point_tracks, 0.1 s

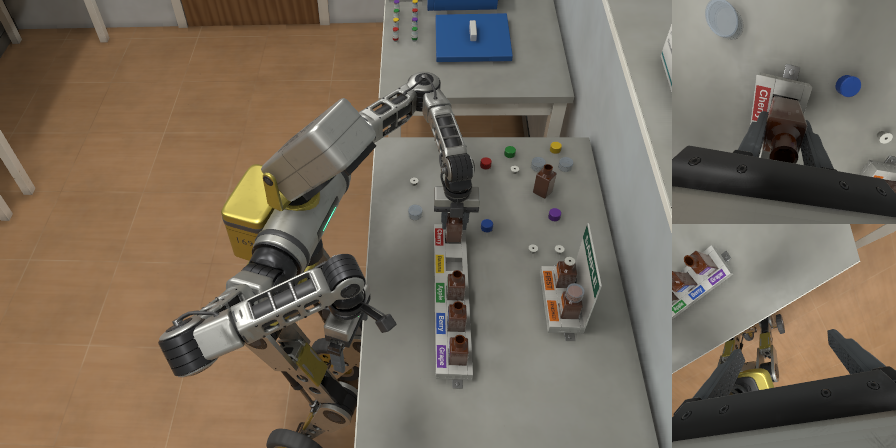R 29 222 1310, 8 64 76, -38 73 -57, 110. L 310 0 1788, 8 64 76, 99 2 -12, 40. Base. Camera 1469, -8 -64 -76
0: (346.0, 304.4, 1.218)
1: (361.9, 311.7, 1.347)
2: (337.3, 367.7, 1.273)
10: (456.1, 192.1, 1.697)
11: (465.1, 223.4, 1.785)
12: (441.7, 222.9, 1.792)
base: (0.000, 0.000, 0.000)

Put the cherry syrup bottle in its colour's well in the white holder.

0: (345.9, 304.4, 1.218)
1: (361.9, 311.8, 1.347)
2: (337.3, 367.8, 1.273)
10: (455.9, 193.0, 1.700)
11: (463.0, 224.2, 1.789)
12: (443.6, 223.9, 1.794)
